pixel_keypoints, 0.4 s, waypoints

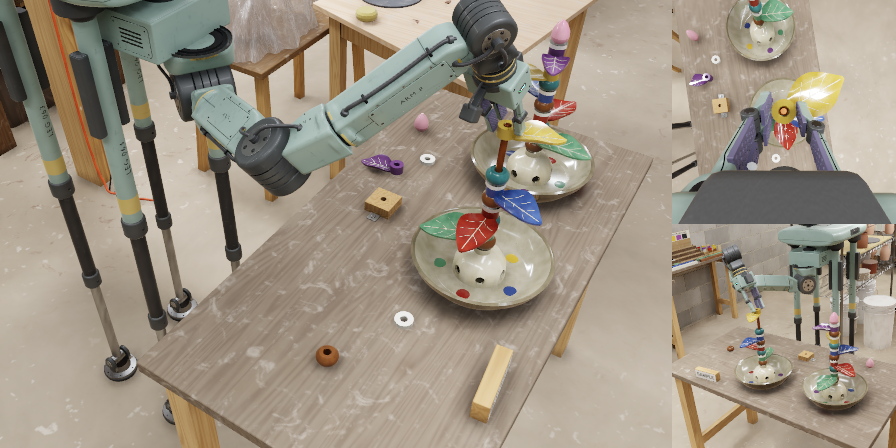R 281 -169 1143, 34 40 85, 74 45 -50, 31. Base. Camera 998, 0 -74 -67

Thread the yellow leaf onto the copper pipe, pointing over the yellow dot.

R664305509655356508679367517 B500500500
